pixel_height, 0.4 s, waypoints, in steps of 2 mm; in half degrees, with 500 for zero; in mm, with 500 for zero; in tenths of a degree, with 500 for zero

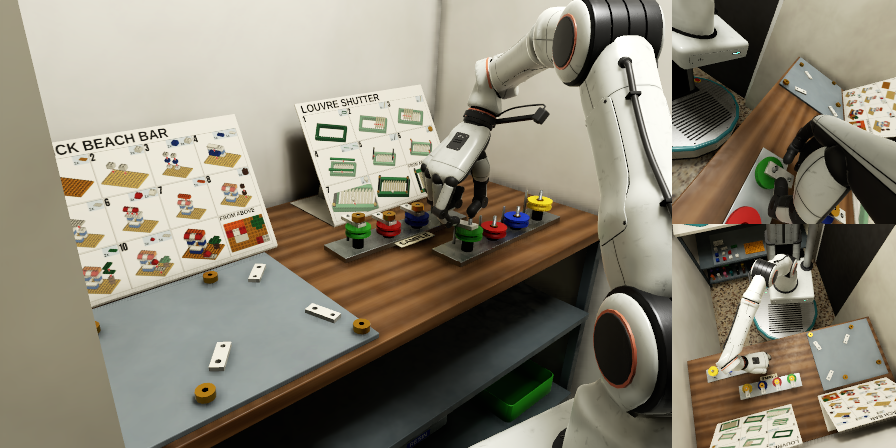R 255 437 977, 14 99 7, -81 15 -57, 13, tips 24 42 155, 25 91 157, 9 62 105, -14 57 94, -30 55 84. Base. Camera 1330, 0 41 91, 100 1 0

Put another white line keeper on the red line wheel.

R436208463500512500502t500499500i500500500m500500500r500500500l500500501 B500500500
